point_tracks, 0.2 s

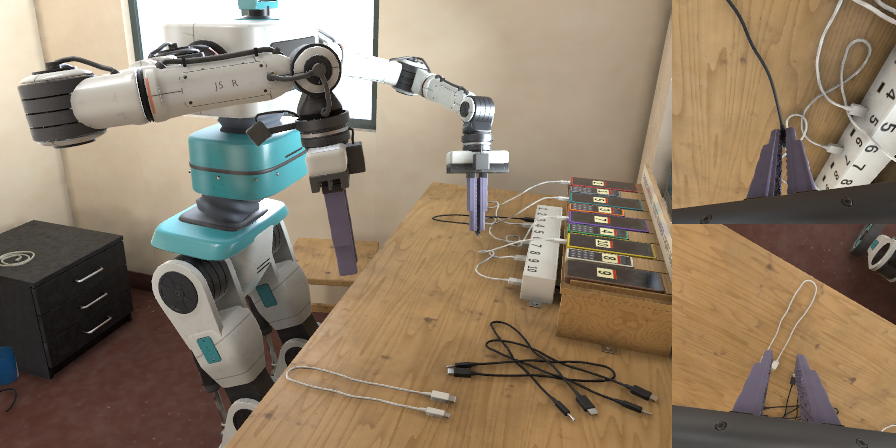R 16 50 802, 17 94 30, 3 -31 95, 30. L 317 4 1308, 1 100 3, 100 -1 2, 7. Base. Camera 557, 0 -93 -37
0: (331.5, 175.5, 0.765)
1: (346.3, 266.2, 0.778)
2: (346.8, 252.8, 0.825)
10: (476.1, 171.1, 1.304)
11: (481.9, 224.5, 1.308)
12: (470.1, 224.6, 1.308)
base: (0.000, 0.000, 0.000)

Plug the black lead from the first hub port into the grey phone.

0: (331.3, 175.5, 0.765)
1: (346.1, 266.2, 0.778)
2: (346.6, 252.7, 0.825)
10: (478.2, 147.9, 1.294)
11: (483.7, 201.8, 1.298)
12: (474.8, 202.0, 1.297)
